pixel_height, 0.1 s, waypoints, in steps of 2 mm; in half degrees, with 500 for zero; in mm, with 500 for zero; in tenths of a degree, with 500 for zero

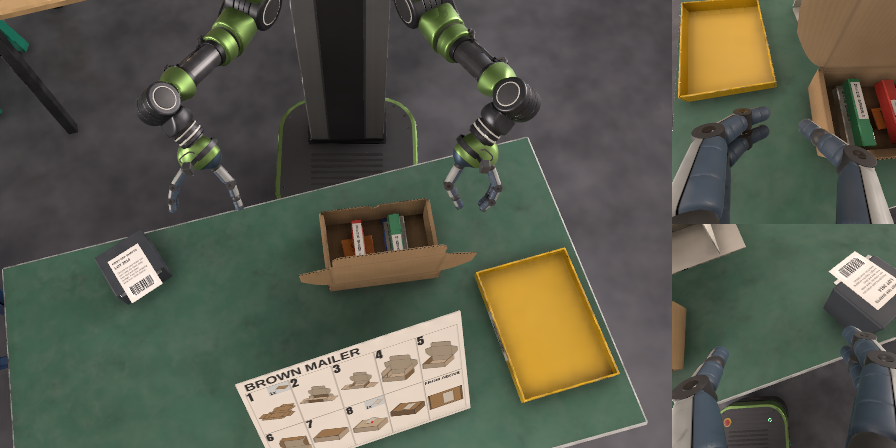R -336 1271 552, -1 76 -65, -100 0 1, 126, tips 0 -72 146, 12 71 147, -12 71 147. L 234 1272 545, -1 77 -64, -100 0 2, 31, tips 0 25 146, 12 -23 146, -12 -24 146. Base. Camera 2210, -4 93 37, 100 4 0

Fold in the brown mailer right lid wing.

R205203469500499501501t500499500i500500500m500500500 L471201469500500500499t500500500i500500500m500500500 B490510548
